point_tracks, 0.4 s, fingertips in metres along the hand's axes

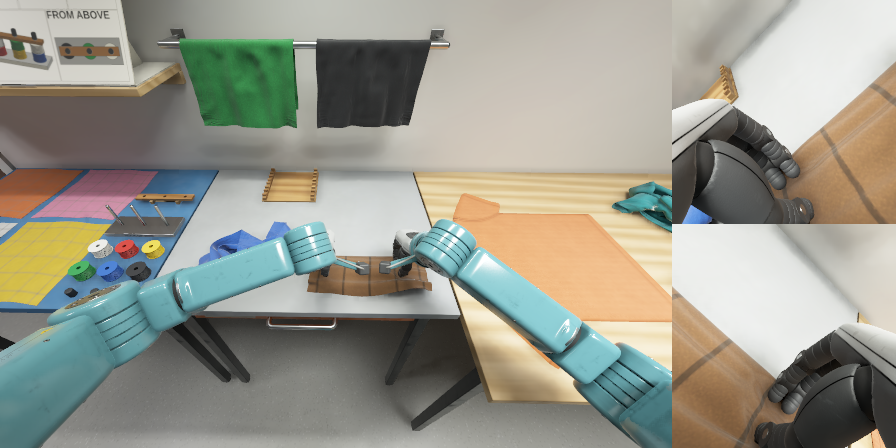R 151 98 608, 0 70 72, 1 -72 70, 20, tips 15 29 124, 21 64 125, 4 64 125. L -24 97 609, -1 69 72, -1 72 -69, 20, tips 16 -30 124, 21 -64 125, 4 -65 125. Base. Head 0 45. Camera 1290, 0 -71 -71
0: (410.1, 230.0, 0.522)
1: (400.8, 271.9, 0.594)
2: (398.0, 257.9, 0.622)
3 thumb: (0.015, 0.029, 0.124)
4 index: (0.021, 0.064, 0.125)
5 middle: (0.004, 0.064, 0.125)
10: (323.2, 229.9, 0.523)
11: (324.2, 271.6, 0.596)
12: (324.9, 257.5, 0.623)
13 thumb: (0.016, -0.030, 0.124)
14 index: (0.021, -0.064, 0.125)
15 middle: (0.004, -0.065, 0.125)
base: (0.000, 0.000, 0.000)
head: (0.001, 0.785)

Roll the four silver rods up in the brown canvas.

0: (408.8, 225.0, 0.533)
1: (399.9, 266.7, 0.605)
2: (397.2, 253.1, 0.633)
3 thumb: (0.016, 0.030, 0.124)
10: (323.5, 224.9, 0.534)
11: (324.5, 266.5, 0.606)
12: (325.2, 252.7, 0.634)
13 thumb: (0.015, -0.030, 0.124)
14 index: (0.022, -0.065, 0.126)
head: (0.003, 0.784)
